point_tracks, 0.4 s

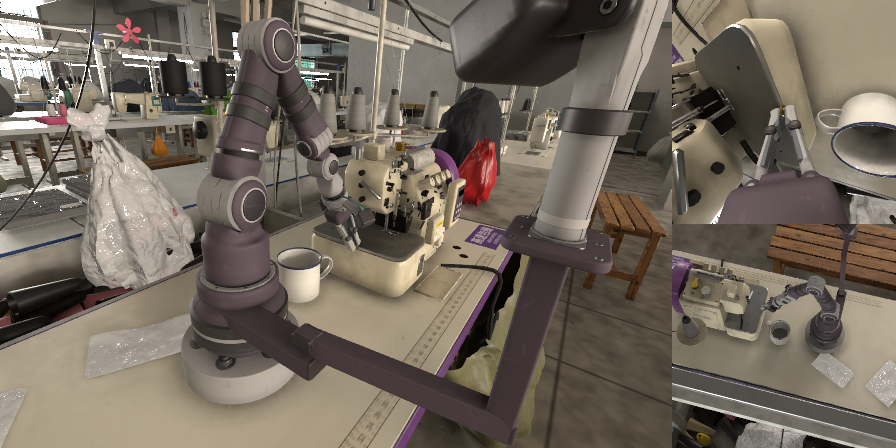R 32 34 679, 28 68 68, -59 68 -44, 4. Camera 391, 4 -93 -37
0: (333.9, 195.8, 0.598)
1: (354.5, 235.7, 0.684)
2: (347.7, 244.2, 0.674)

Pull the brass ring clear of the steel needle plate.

0: (328.7, 188.2, 0.592)
1: (347.5, 232.5, 0.675)
2: (341.6, 239.2, 0.666)
